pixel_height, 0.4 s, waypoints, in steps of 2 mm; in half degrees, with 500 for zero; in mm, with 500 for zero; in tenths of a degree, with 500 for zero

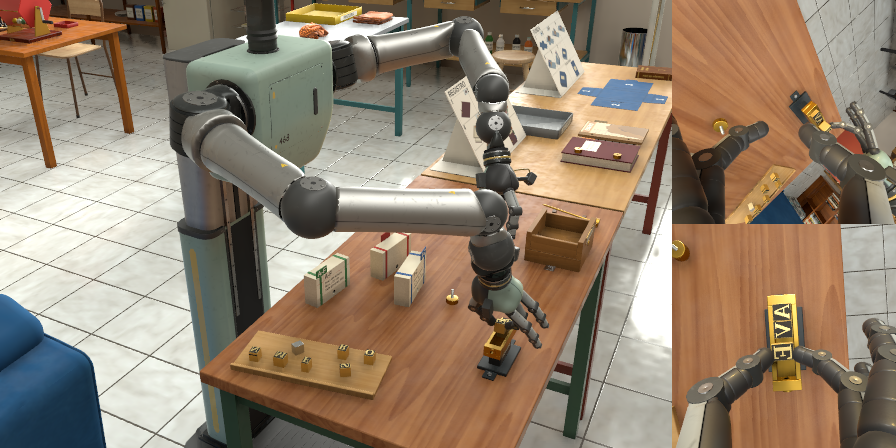R 292 814 1157, 20 91 36, 87 0 -49, 16, tips 0 -18 144, 23 78 145, 0 15 146, -23 77 146. L 342 738 1380, 6 85 -53, 32 -52 -79, 28, tips 0 23 145, 23 -101 131, 0 -22 147, -23 -101 131. Base. Camera 1714, -1 46 89, 100 3 0

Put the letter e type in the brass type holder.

R499329441499500499485t500508497i500500500m500486494r500500500 L504232488500500500501t500500500i500497497m500499500r500497497 B500500500
